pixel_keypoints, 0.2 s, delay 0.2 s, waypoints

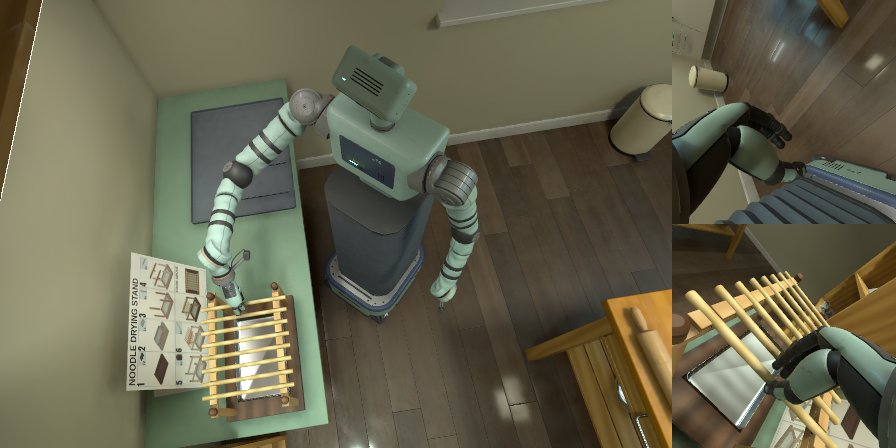R -284 240 1287, 8 41 91, 24 88 -42, 15, tips 13 24 105, 18 53 106, 3 51 105. L 437 272 1766, -29 20 93, -93 18 -33, 30, tips 13 -18 104, 17 -61 105, 3 -60 105. Base. Camera 2300, -6 -41 -91

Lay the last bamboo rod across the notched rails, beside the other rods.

R392595482403600485405622482t500498500i500505499m500505500 L619593500599597501607594499t500500500 B500500499
